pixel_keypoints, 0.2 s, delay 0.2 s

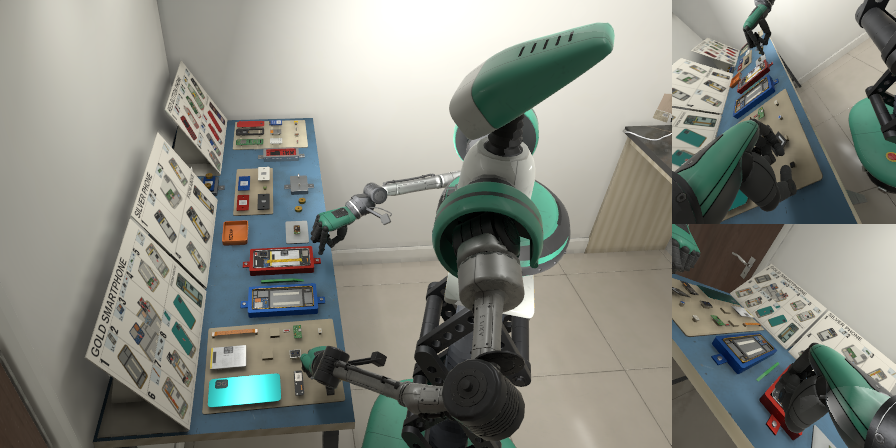R -41 74 1557, -40 84 38, -78 -9 -62, 0, tips 21 44 80, 18 48 125, 6 44 74, -10 40 66, -22 39 59. L -21 360 1258, -2 78 62, 22 61 -76, 7, tips 17 -31 107, 18 -62 108, 6 -43 74, -10 -40 66, -22 -39 60. Base. Camera 1941, 2 -79 -62

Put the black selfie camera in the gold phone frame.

Rt500500500i500500500m500500500r500500500l500500500 L490686505490742507489732503t500499499i500501499m500499500r499500500l500500500 B500500500
